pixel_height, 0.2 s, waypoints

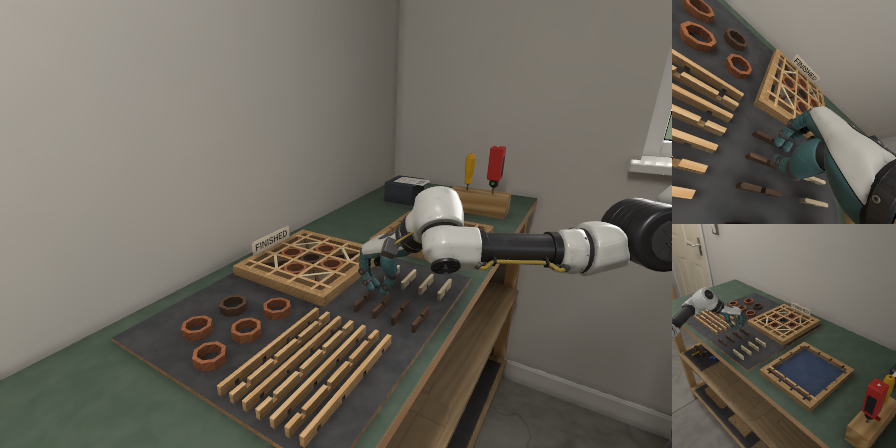R 75 405 691, 0 99 14, -71 -10 69, 10, tips 15 34 124, 23 59 125, 6 59 125, -10 40 66, -21 39 60. Base. Camera 469, -1 36 93, 100 2 0

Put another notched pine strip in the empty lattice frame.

R378284065500500500501t500500500i499500500m499500500r500499500l499500500 B525575596
